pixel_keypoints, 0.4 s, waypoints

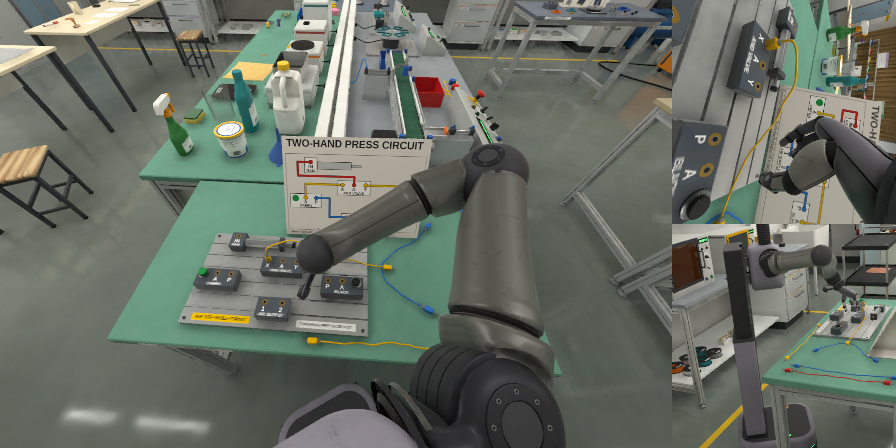R -12 72 643, 50 35 79, -58 -54 61, 28, tips 13 12 104, 13 67 106, 6 37 62, -9 34 55. Base. Camera 668, 0 -62 -79

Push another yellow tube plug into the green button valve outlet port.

R520512593541554566538536559t500499500m500500500r500500500 B500500500
